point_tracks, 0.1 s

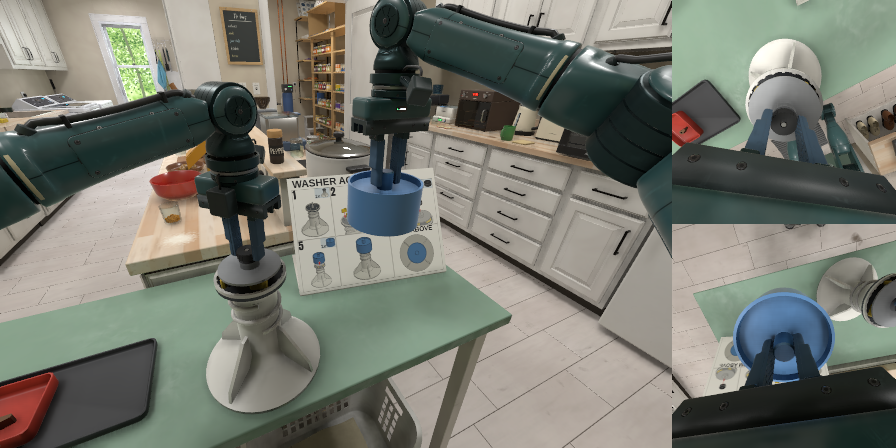R 82 -78 468, -1 89 46, -91 18 -37, 25. L -142 40 452, -1 89 46, 94 17 -30, 31. Base. Camera 502, 0 -88 -47
0: (391.7, 96.6, 0.413)
1: (396.0, 174.2, 0.477)
2: (373.0, 177.6, 0.460)
10: (235.0, 175.8, 0.396)
11: (259.9, 251.4, 0.444)
12: (233.2, 245.1, 0.459)
base: (0.000, 0.000, 0.000)

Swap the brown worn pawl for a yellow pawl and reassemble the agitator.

0: (391.9, 96.2, 0.413)
1: (389.9, 174.8, 0.472)
2: (379.6, 176.3, 0.464)
10: (235.5, 176.7, 0.396)
11: (264.4, 253.3, 0.441)
12: (229.9, 245.0, 0.461)
